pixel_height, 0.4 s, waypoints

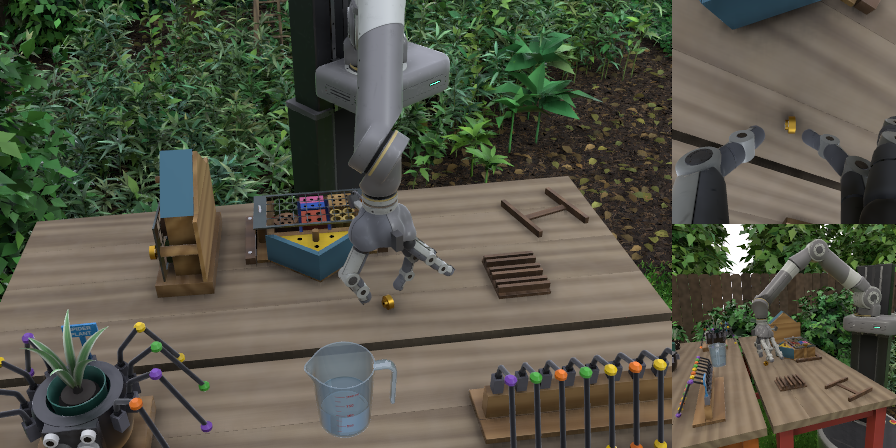R 55 806 994, 2 100 1, 90 -3 44, 47, tips 0 -37 176, 30 122 160, 0 34 178, -30 122 160. Base. Camera 863, -2 56 83, 100 4 0

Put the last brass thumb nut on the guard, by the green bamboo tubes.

R379295033500500500501t500500500i500504497m500500500r500503497 B500500500
